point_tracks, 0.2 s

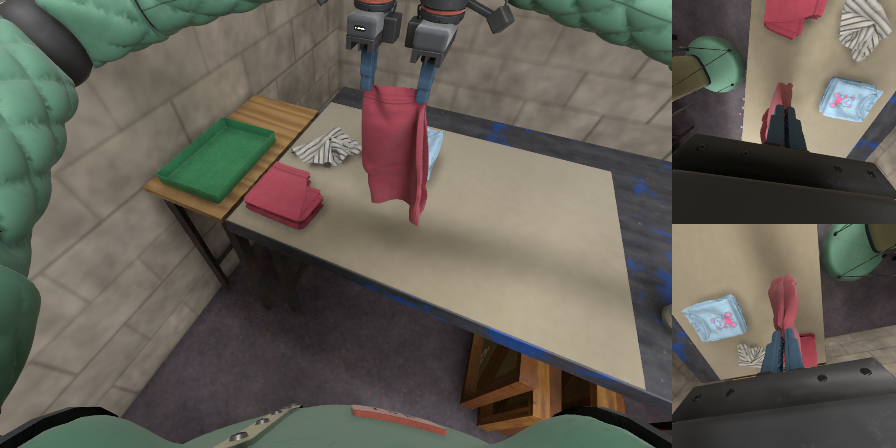R 157 -234 532, 1 61 79, -42 72 -55, 5. L 60 -271 560, 0 61 79, 42 -72 56, 3. Base. Head 0 52. Camera 1521, 0 -61 -79
0: (440.1, 16.1, 0.438)
1: (423.7, 90.4, 0.539)
2: (420.2, 96.8, 0.526)
10: (372.8, 5.2, 0.465)
11: (368.6, 78.1, 0.566)
12: (364.2, 83.5, 0.553)
base: (0.000, 0.000, 0.000)
head: (-0.001, 0.899)

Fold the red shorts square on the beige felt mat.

0: (440.3, 16.0, 0.437)
1: (423.5, 90.9, 0.537)
2: (420.7, 96.2, 0.526)
10: (373.0, 5.1, 0.465)
11: (368.9, 77.8, 0.567)
12: (364.1, 83.8, 0.552)
